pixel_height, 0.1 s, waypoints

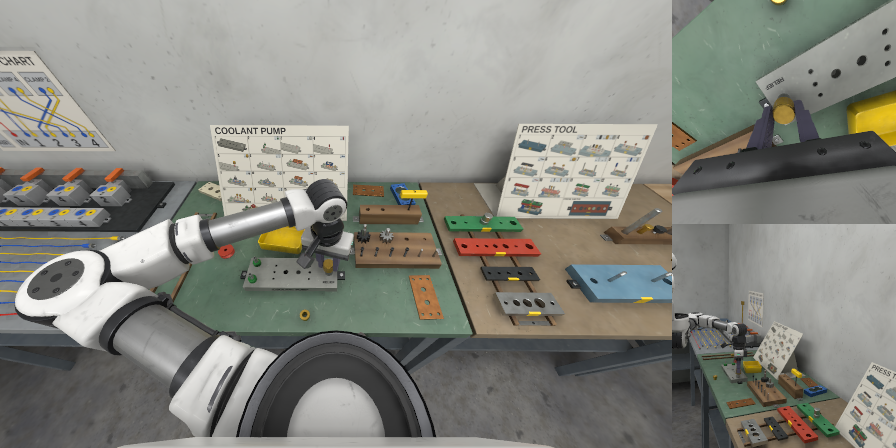R -20 511 309, 0 100 0, -96 0 28, 29. Base. Head 0 49. Camera 577, 0 75 66, 100 0 0

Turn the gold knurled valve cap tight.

R328263066500574500508 B501500500 E499499
